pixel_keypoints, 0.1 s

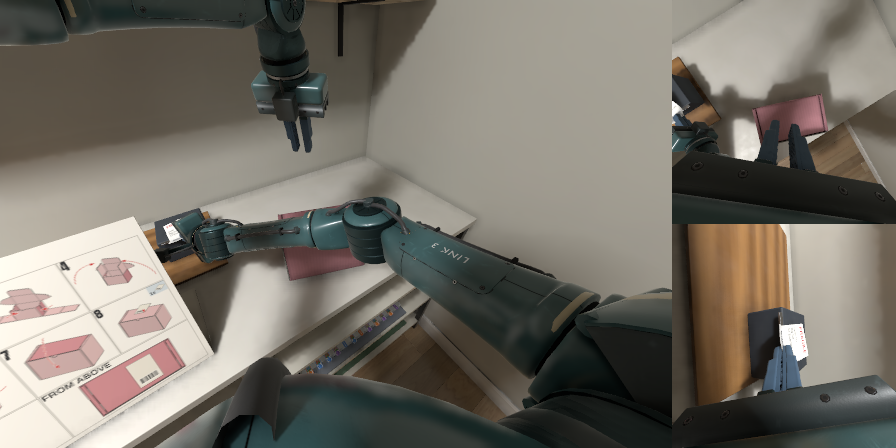R -384 31 575, -75 -1 66, -35 -84 -42, 0. L -67 -158 443, 4 53 84, 98 13 -12, 15. Base. Head -15 41. Camera 1320, 0 -75 -66

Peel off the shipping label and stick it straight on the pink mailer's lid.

R368521500354524503347511498 L452282501 B500500500
